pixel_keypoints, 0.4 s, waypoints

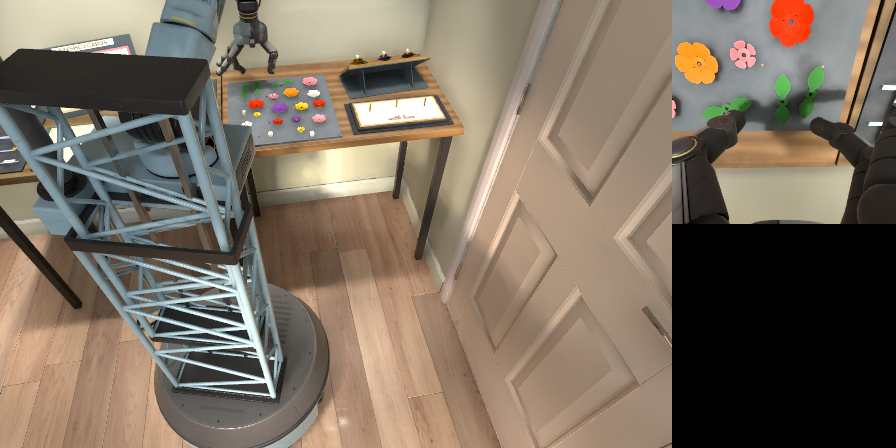R -292 -554 1541, -4 66 75, -99 8 -13, 76, tips 0 -58 176, 30 121 161, 0 41 171, -30 121 161. Camera 1691, 0 -66 -75

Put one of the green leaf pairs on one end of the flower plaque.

R415234521428281519409282521t500515491i500504496m500483489r500504496
